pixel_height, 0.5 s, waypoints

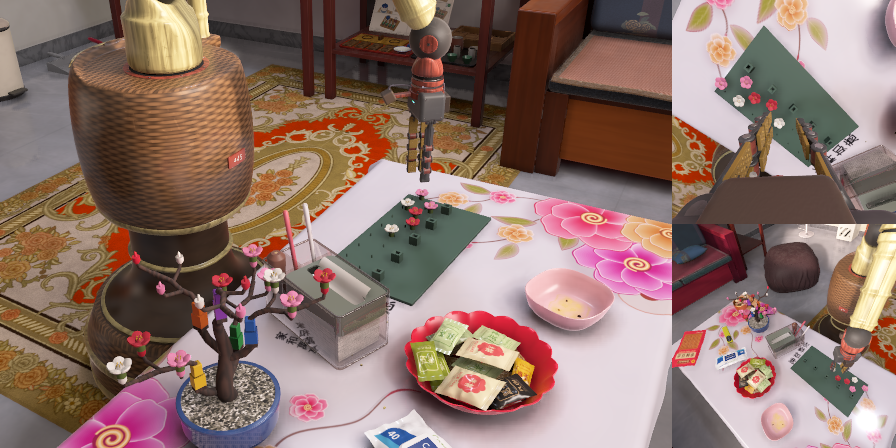R 175 675 1361, -1 100 -1, 21 0 -98, 39. Base. Camera 855, -1 51 86, 100 1 0

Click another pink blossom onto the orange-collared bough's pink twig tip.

R431181092500528500500 B500500500
